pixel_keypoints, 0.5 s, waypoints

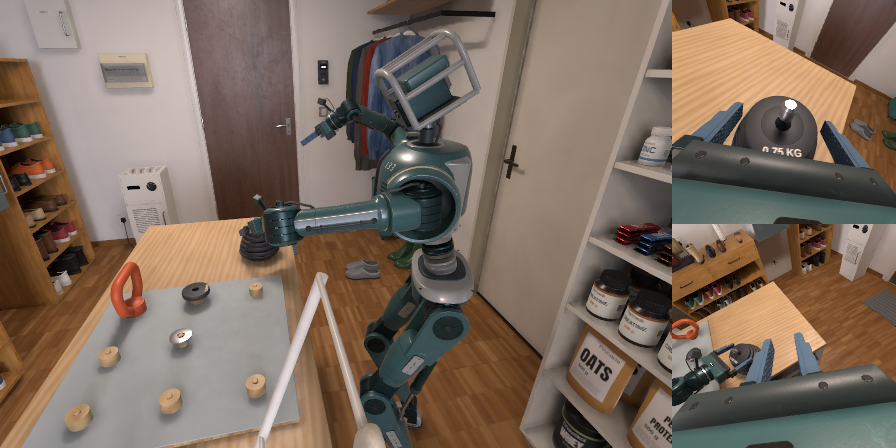R -116 -315 1298, -81 47 35, 15 -40 90, 30. L -283 15 1227, -52 17 84, 80 -26 55, 109. Base. Camera 632, -1 -91 -42

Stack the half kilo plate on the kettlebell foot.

R494349499467377500470374500 L437485460439489462408502464 B500500500
